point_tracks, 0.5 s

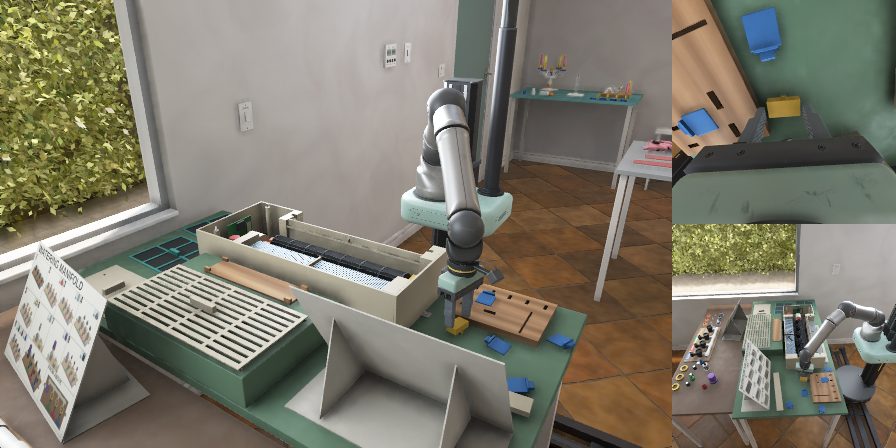R 283 214 1134, 3 92 40, -75 28 -60, 53. Base. Camera 688, -2 -92 -40
0: (461.0, 270.0, 1.086)
1: (466.2, 309.3, 1.156)
2: (447.4, 321.7, 1.112)
base: (0.000, 0.000, 0.000)

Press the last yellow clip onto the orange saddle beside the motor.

0: (460.6, 277.3, 1.093)
1: (465.9, 316.0, 1.163)
2: (447.2, 328.6, 1.119)
